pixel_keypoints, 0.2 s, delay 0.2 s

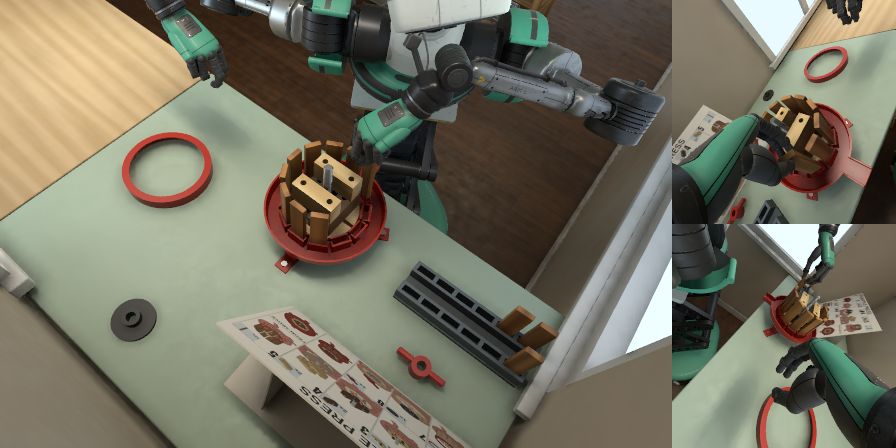R -263 -311 969, -6 50 87, 77 58 -28, 21, tips 15 28 124, 23 64 125, 6 65 126, -10 40 66, -22 39 60. L 65 -128 864, -6 50 86, 94 -26 22, 7, tips 15 -35 124, 24 -57 125, 6 -56 125, -10 -42 56, -22 -42 51. Base. Camera 895, 6 -49 -87

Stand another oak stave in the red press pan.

R363203500367269501382285499t500500500i500500500r500500500l500500500 L541338517536403514527406516t501485495i498507498m500507497r500500500l501501501 B500500500
